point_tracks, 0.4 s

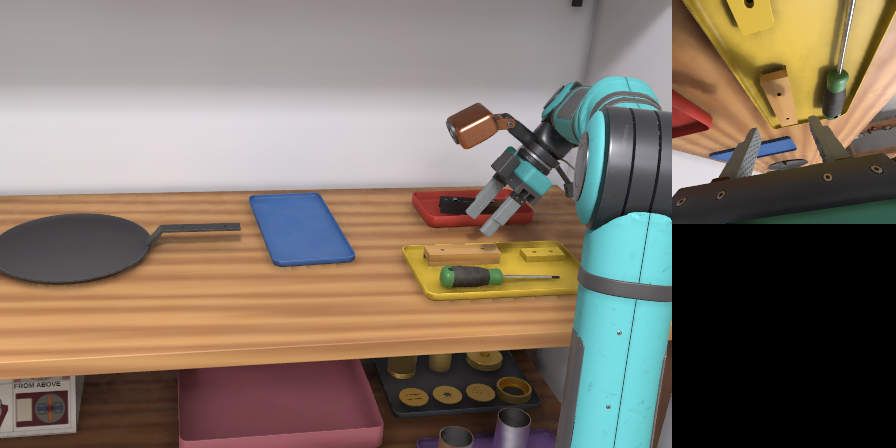R 241 -8 1385, -63 74 23, 18 42 -89, 62. Camera 636, 6 -91 -42
0: (529.9, 163.0, 1.358)
1: (472.6, 208.1, 1.422)
2: (489.1, 228.8, 1.349)

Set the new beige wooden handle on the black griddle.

0: (527.1, 170.3, 1.361)
1: (469.0, 214.5, 1.422)
2: (484.6, 234.4, 1.352)
